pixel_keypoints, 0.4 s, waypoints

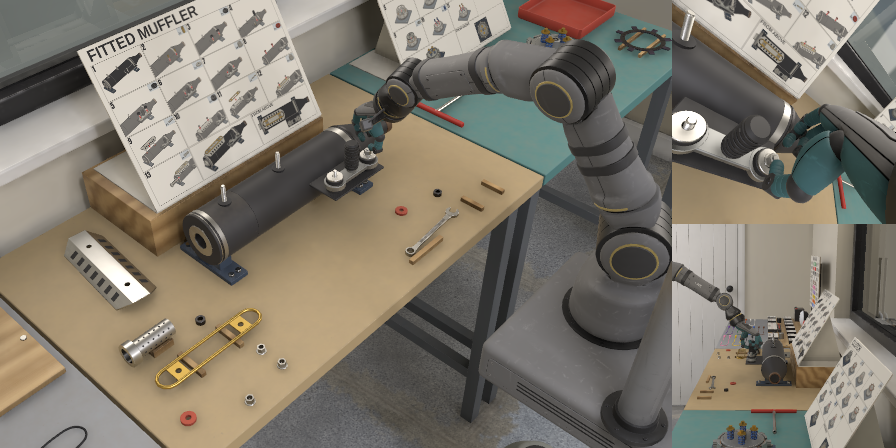R 58 -144 1496, -1 75 66, -47 -58 66, 11, tips 14 23 91, 15 56 92, 6 37 62. Base. Camera 1828, 0 -75 -66

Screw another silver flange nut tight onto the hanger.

R514290434520386437506373438t500497500i499503500m500500500 B500500500
